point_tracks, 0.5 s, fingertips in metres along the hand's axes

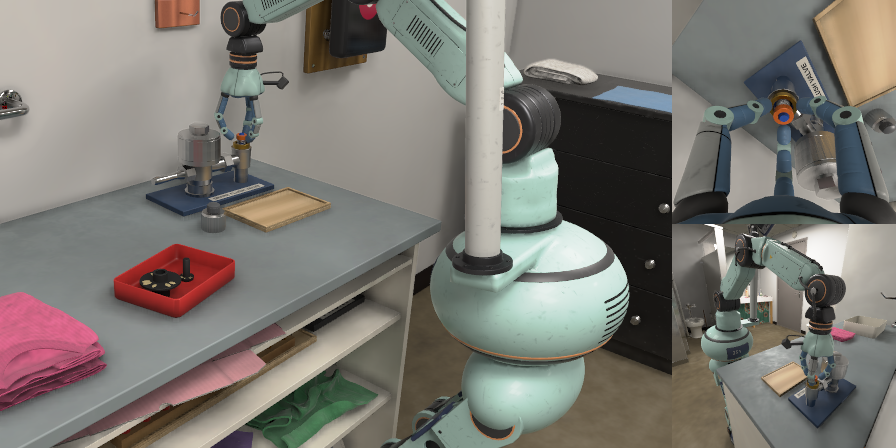R -211 -203 1667, -6 92 39, -25 36 -90, 33, tips 0 -25 147, 21 12 146, -21 12 146. Base. Camera 607, 7 -92 -39
0: (241.9, 79.2, 1.621)
1: (245.2, 129.6, 1.691)
2: (236.6, 135.5, 1.643)
3 thumb: (0.000, -0.025, 0.147)
4 index: (0.021, 0.012, 0.146)
5 middle: (-0.021, 0.012, 0.146)
base: (0.000, 0.000, 0.000)

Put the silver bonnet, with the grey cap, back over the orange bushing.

0: (241.2, 56.0, 1.591)
1: (246.0, 106.9, 1.673)
2: (234.2, 115.1, 1.601)
3 thumb: (0.000, -0.037, 0.147)
4 index: (0.032, 0.019, 0.146)
5 middle: (-0.032, 0.019, 0.146)
